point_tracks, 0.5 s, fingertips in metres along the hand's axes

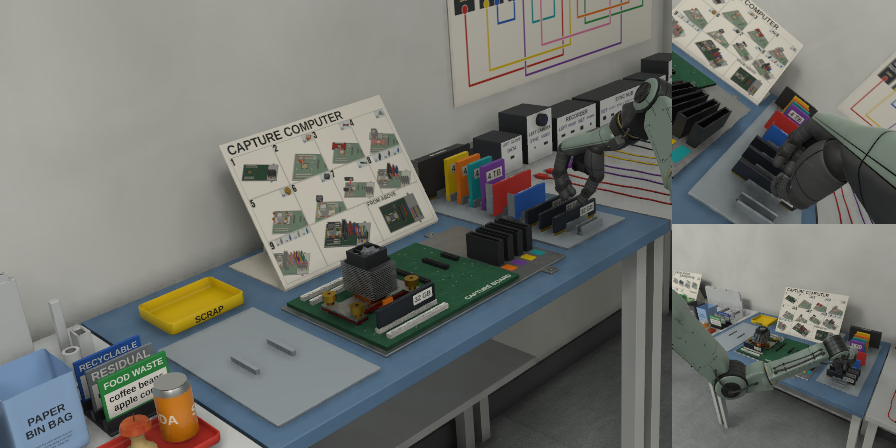R 475 -61 1728, -2 87 50, -64 -39 66, 14, tips 19 40 148, 31 72 150, 8 73 150, -13 48 80. Base. Camera 1493, -11 -93 -36
0: (584.3, 136.9, 1.668)
1: (581.7, 195.4, 1.717)
2: (567.7, 189.2, 1.739)
3 thumb: (0.019, 0.040, 0.148)
4 index: (0.031, 0.072, 0.150)
5 middle: (0.008, 0.073, 0.150)
6 ring: (-0.013, 0.048, 0.080)
base: (0.000, 0.000, 0.000)

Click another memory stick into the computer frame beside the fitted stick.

0: (583.6, 144.3, 1.675)
1: (581.0, 202.5, 1.724)
2: (567.0, 196.1, 1.746)
5 middle: (0.009, 0.073, 0.149)
6 ring: (-0.013, 0.049, 0.080)
